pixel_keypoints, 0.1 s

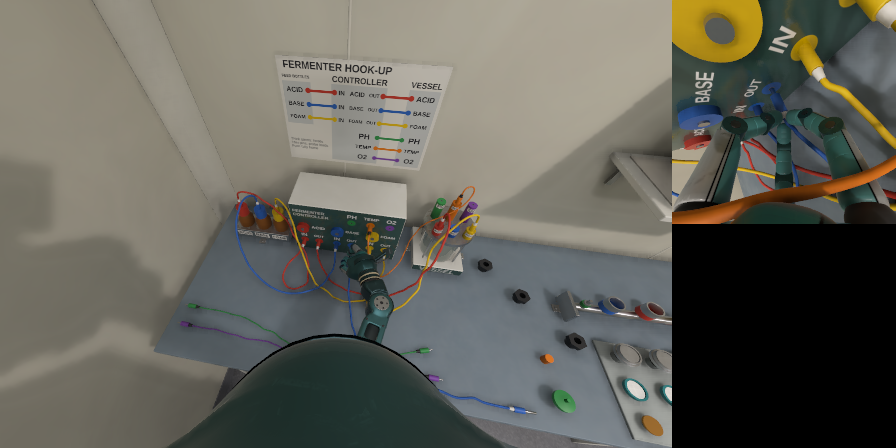R 48 113 862, -27 -15 95, 1 99 15, 7, tips 0 -11 152, 10 6 153, -10 6 154. Base. Camera 815, 0 -61 -79

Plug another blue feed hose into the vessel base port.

R526563501513543502513551500t500505498i491495496m509495495
